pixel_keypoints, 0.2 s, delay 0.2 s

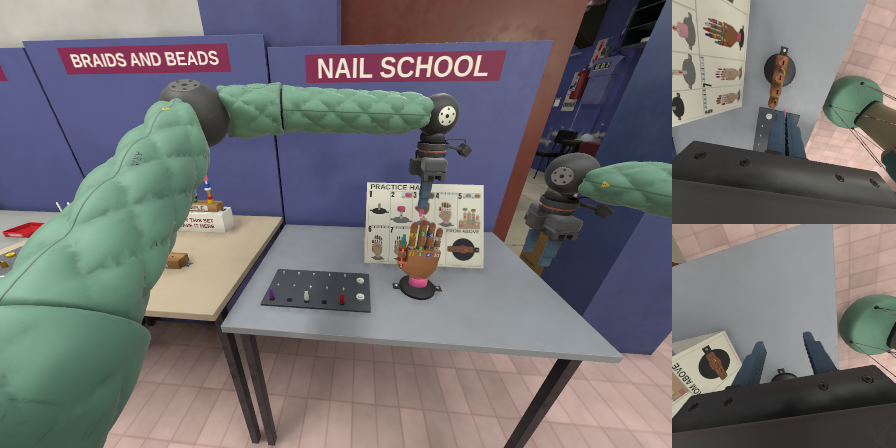R 513 78 616, 0 90 44, -11 44 -89, 53. L 227 -54 627, 0 90 43, -9 43 -90, 1. Camera 521, 0 -90 -44

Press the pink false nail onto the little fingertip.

R716479501689533501707556501 L619398515610469520608465508
